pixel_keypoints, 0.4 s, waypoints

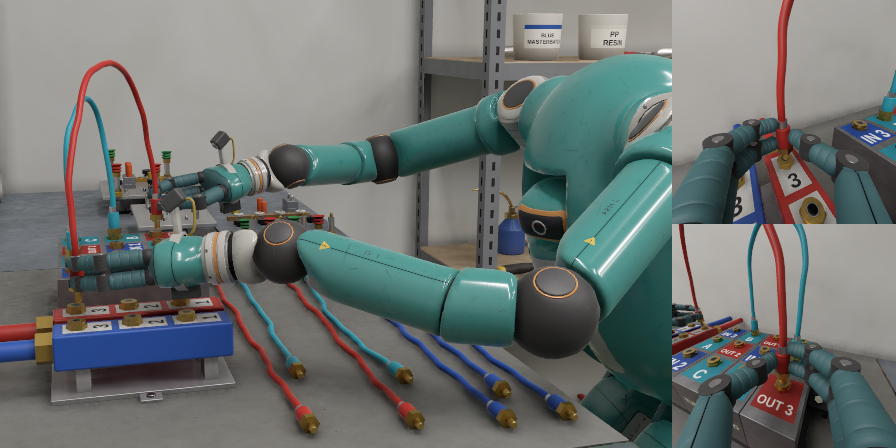R -263 -33 1405, -79 27 -56, -61 -22 76, 8, tips 0 -14 144, 12 11 146, -12 11 146. L -289 54 1070, -99 10 12, 11 -8 99, 9, tips 0 12 143, 12 -14 146, -12 -13 146. Base. Camera 395, 0 -98 -20

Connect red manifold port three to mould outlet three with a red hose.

R390448499326477501319473497t500522489i500482491m500480491 L346565502249577498242581506t500480490i500517493m500518492 B500500500
